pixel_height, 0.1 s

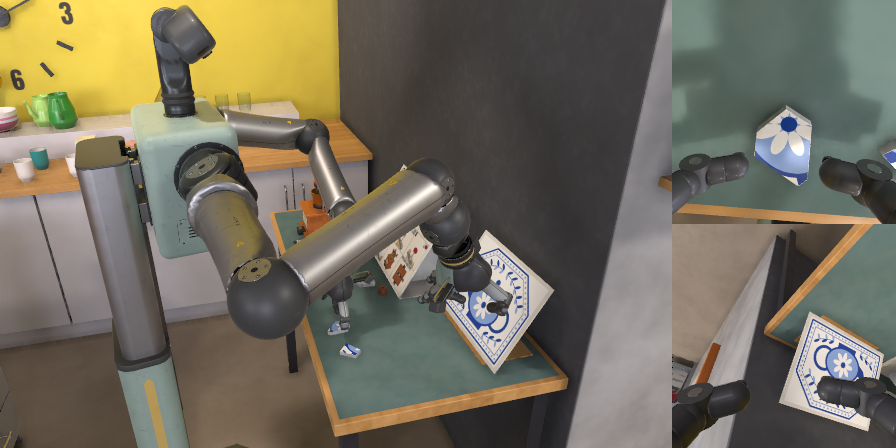R 239 561 805, 36 88 30, -77 10 63, 41, tips 0 -30 130, 23 100 132, 0 28 131, -23 102 129. L -14 872 1201, -1 100 2, 24 2 -97, 43, tips 0 31 129, 23 -102 129, 0 -29 130, -23 -103 129. Base. Camera 903, -1 44 90, 100 3 0

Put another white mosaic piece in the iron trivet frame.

R476305342500500500499t500500500i500503497m500500500r500500500 L339320025500500500499t500499499i500500500m500500500r500500500 B500500500
